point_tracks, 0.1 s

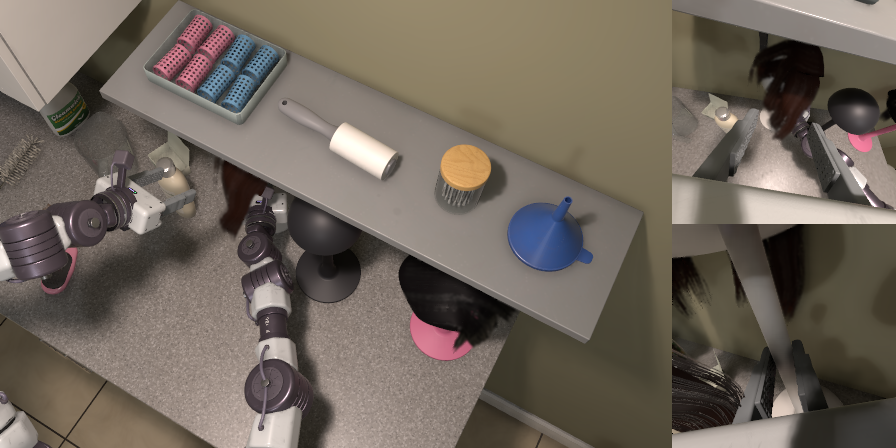R -162 -124 1514, -4 -82 57, 100 -4 1, 22. L -284 -70 1214, 47 -31 83, 81 53 -26, 64. Camera 1473, -1 -43 -90
0: (260.2, 210.6, 1.445)
1: (251.9, 166.9, 1.514)
2: (270.9, 166.1, 1.514)
10: (125.1, 203.1, 1.115)
11: (192.3, 195.9, 1.203)
12: (156.6, 171.5, 1.225)

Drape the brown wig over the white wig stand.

0: (260.1, 210.6, 1.445)
1: (254.1, 166.8, 1.513)
2: (268.6, 166.2, 1.514)
10: (125.0, 203.1, 1.115)
11: (192.2, 196.0, 1.203)
12: (156.6, 171.5, 1.225)
